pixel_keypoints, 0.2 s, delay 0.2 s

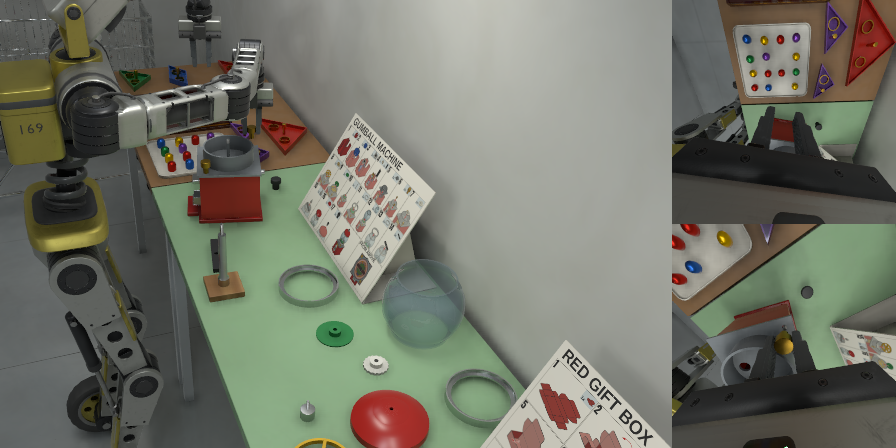R -221 -249 1887, -5 84 54, 99 -1 11, 23. L -367 -444 1972, -5 84 54, 99 -3 13, 26. Base. Camera 1024, 5 -84 -54

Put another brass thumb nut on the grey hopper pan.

R416296502412360503420360501 L364192500 B500500500
